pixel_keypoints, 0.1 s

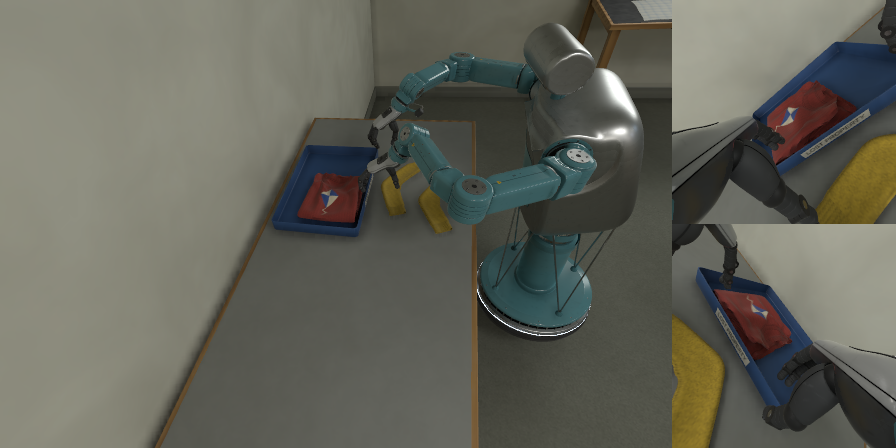R 180 -297 1437, 12 69 71, -98 18 0, 42, tips 15 18 124, 21 75 126, 4 75 125. L 145 -125 1286, 12 68 72, 99 -2 -15, 96, tips 15 9 124, 21 -102 125, 4 -102 125. Base. Camera 962, -12 -69 -72

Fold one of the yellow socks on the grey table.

R541335503550377503536381503t500500500 L541398500558441501526443500t500500501i500500500m500500500 B487500500
